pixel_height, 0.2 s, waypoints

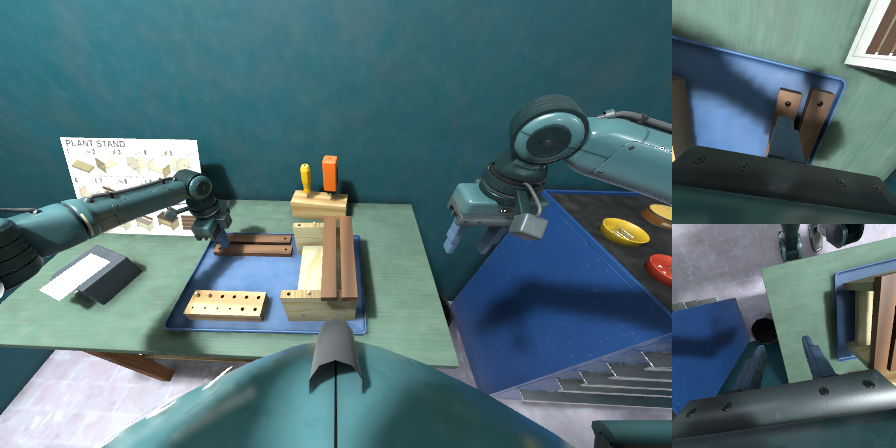R 236 314 257, -1 100 0, -100 -1 1, 50. L -331 511 430, 0 100 0, 3 0 100, 0. Base. Head 0 45. Camera 559, 0 71 71, 100 0 0

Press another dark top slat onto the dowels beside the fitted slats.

R466245246 L226245036500500500501 B500500500
